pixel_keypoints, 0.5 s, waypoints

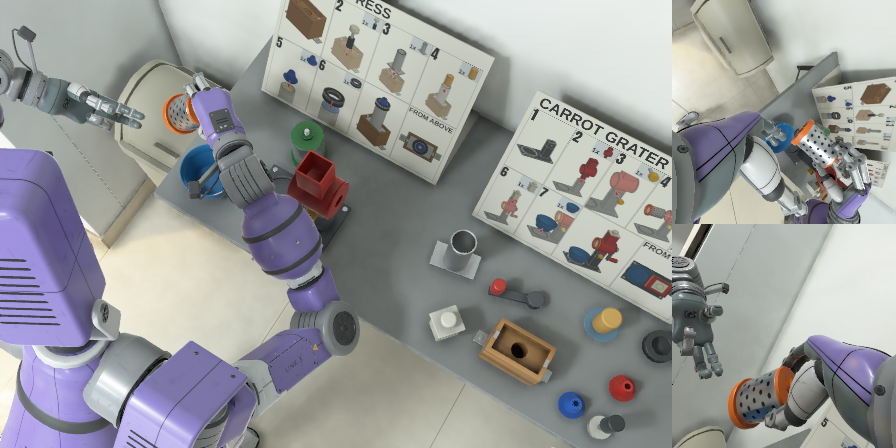R -244 -208 1313, -35 -25 90, -21 -92 -33, 57, tips 15 7 125, 24 78 125, 6 79 125, -10 43 55. L -376 -193 1299, 91 36 -17, -17 -4 -98, 90, tips 15 6 124, 24 -100 125, 6 -99 125, -10 -41 66. Base. Camera 1369, -1 -34 -94

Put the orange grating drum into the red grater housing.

R390379501360368484356319479t503538493i498481497m499482495r500500500 L230302500274327502300344498t500501500i500500500m500500500r500500500 B500500500
